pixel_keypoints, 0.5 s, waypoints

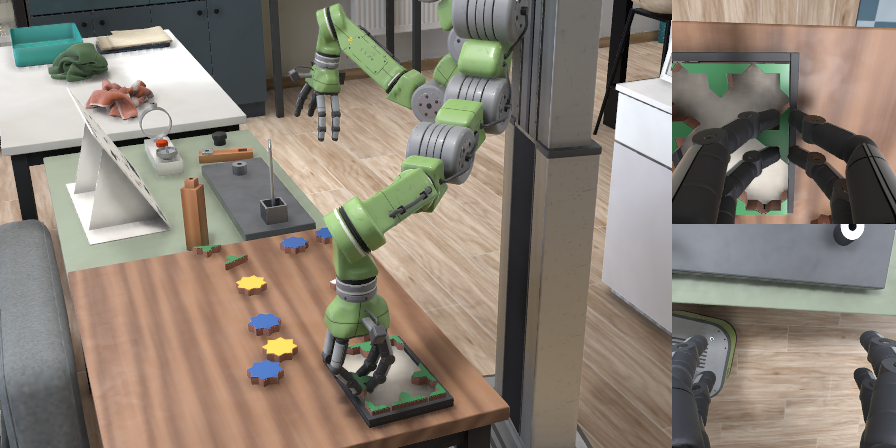R -49 -246 2319, -17 88 45, -41 -48 77, 126, tips 18 -74 147, 18 74 147, -18 74 147, -18 -74 147. L 35 237 1447, 3 91 41, -94 17 -29, 4, tips 18 10 146, 18 -10 146, -18 -9 146, -18 11 146. Base. Camera 852, -3 -91 -41

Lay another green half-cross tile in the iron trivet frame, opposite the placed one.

R487280500491367500468332500 L520635503513740502530735503t500501500i500499500m500499500r500501500 B500500500
